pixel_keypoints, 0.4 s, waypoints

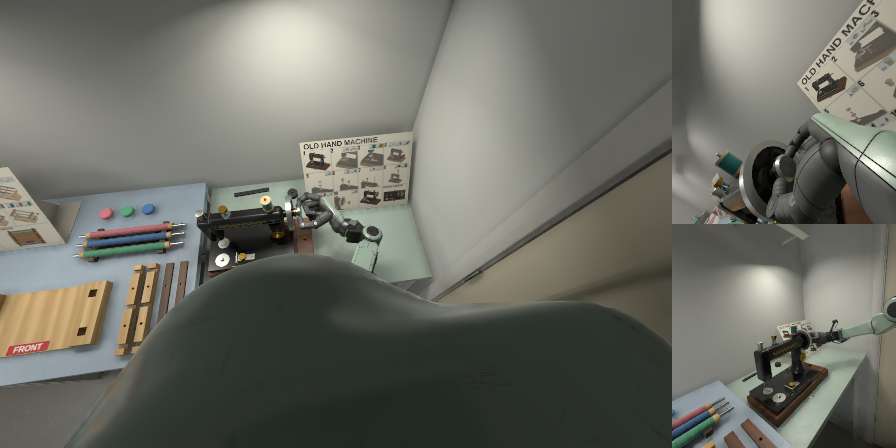R -135 -38 900, -99 13 -6, -14 -87 47, 19, tips 22 29 129, 23 81 130, 8 53 82, -13 48 73. Base. Camera 982, 0 -47 -88

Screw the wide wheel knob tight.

R494475498459485498459479499t501504499i500496498m500501495r500501496 B500500500
